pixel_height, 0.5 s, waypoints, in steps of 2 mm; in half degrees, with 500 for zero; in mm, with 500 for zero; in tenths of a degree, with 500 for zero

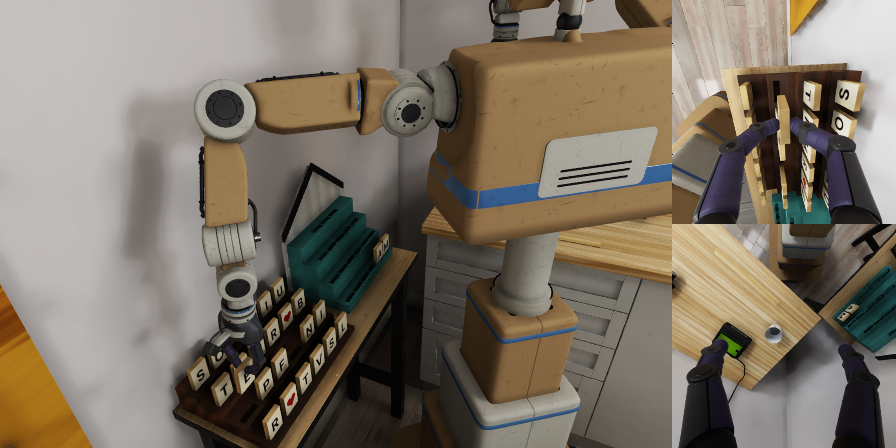R 411 342 1194, 0 100 0, -98 0 -18, 126, tips 0 -74 146, 0 74 147. L -225 678 612, -13 99 6, -88 -14 46, 7, tips 0 13 145, 0 -11 146. Base. Camera 1646, -3 51 86, 100 6 0

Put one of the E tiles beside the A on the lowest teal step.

R497096652500500500500 L297302492500500498493t500492497i500514494 B500500500
